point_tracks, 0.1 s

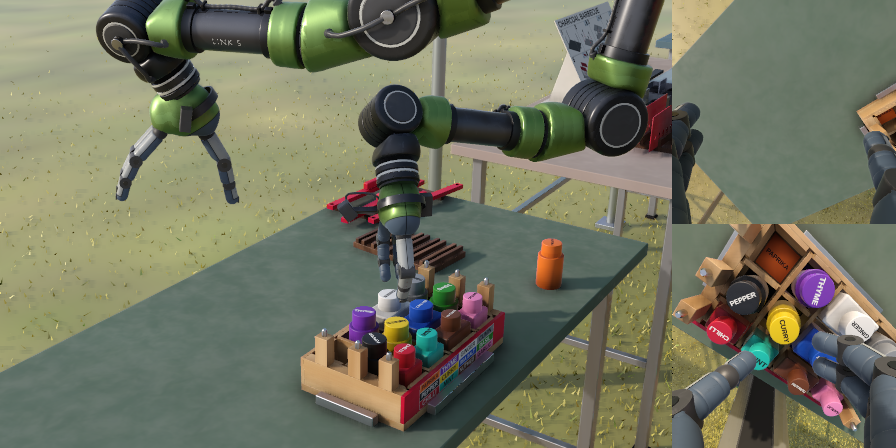R 89 82 1310, 1 91 42, -15 -41 90, 45, tips 0 -31 145, 12 31 147, -12 31 147. L -217 -46 1247, -15 89 43, 97 6 23, 126, tips 0 75 145, 12 -74 147, -12 -74 147. Base. Camera 1529, -1 -92 -39
0: (398.3, 203.5, 1.260)
1: (401.7, 290.7, 1.281)
2: (392.1, 269.5, 1.340)
3: (0.000, -0.031, 0.145)
4: (0.012, 0.031, 0.147)
5: (-0.012, 0.031, 0.147)
10: (184.1, 106.7, 1.195)
11: (230.2, 192.7, 1.264)
12: (122.4, 185.8, 1.230)
13: (0.000, 0.075, 0.145)
14: (0.012, -0.074, 0.147)
15: (-0.012, -0.074, 0.147)
base: (0.000, 0.000, 0.000)

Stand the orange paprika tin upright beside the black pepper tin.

0: (397.9, 204.1, 1.259)
1: (401.2, 291.4, 1.280)
2: (391.5, 270.1, 1.339)
10: (182.7, 107.6, 1.194)
11: (229.0, 193.6, 1.263)
12: (121.1, 186.9, 1.230)
base: (-0.011, -0.014, 0.047)
